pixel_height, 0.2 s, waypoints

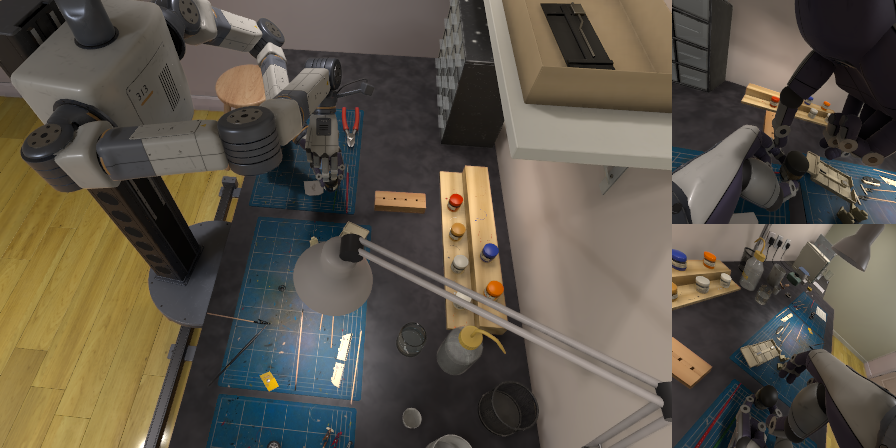R -16 800 695, 0 100 0, -1 0 -100, 53, tips 15 13 124, 24 81 125, 6 81 125, -10 40 66, -22 39 60. L -15 866 699, 13 54 -83, -99 0 -16, 14, tips 16 -27 124, 15 -66 125, 7 -45 63, -10 -43 56, -22 -42 51. Base. Camera 958, 0 84 55, 100 0 0

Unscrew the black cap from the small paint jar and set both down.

R329168149500500500501t500500500i500500500m500500500r500501500l501500499 L330180092500500500487t505462483i507537481m500500500r500500500l500500500 B500500500
